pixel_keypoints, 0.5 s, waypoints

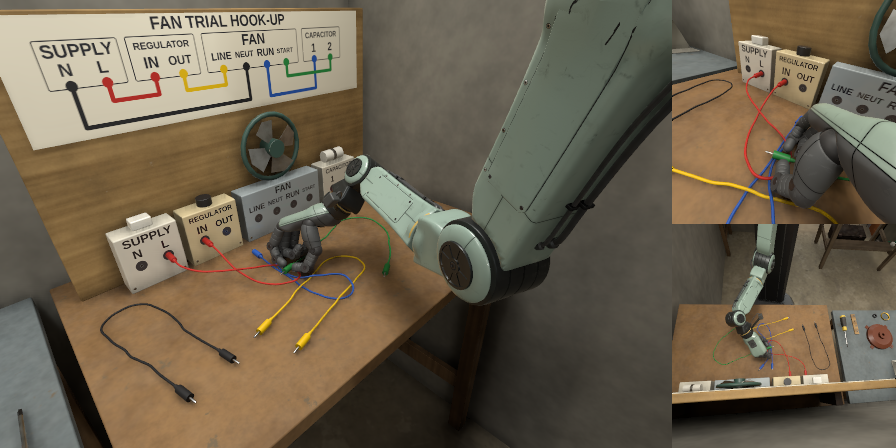R -101 101 788, -21 97 9, -84 -23 49, 6, tips 23 38 128, 24 74 130, 8 52 90, -14 48 80. Base. Camera 465, -4 -88 -48

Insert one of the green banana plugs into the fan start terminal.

R464488501456570502449566498t500505501i501494501m500500500r500500500 B500500500
